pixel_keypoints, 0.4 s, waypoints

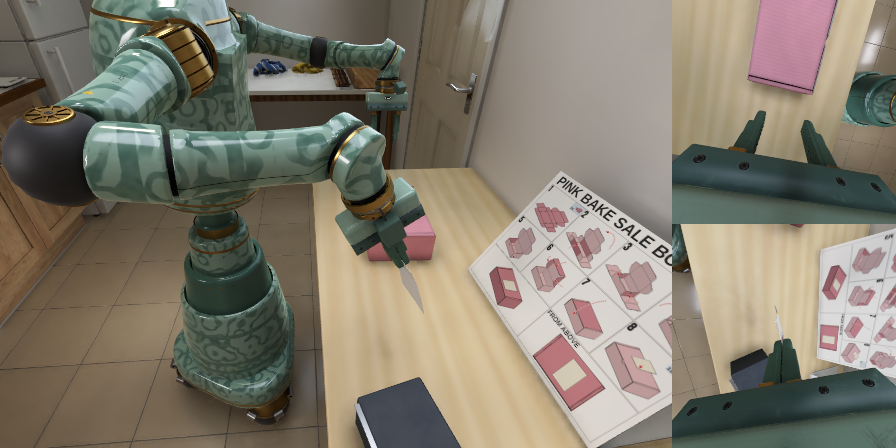R 100 52 562, 41 66 63, 85 -52 -1, 0. L 141 -254 1042, 0 93 36, -100 2 -5, 50. Base. Camera 603, 1 -82 -57

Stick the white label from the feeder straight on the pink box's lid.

R548408732571482695580473691 L549303500535369500559368500 B500500500
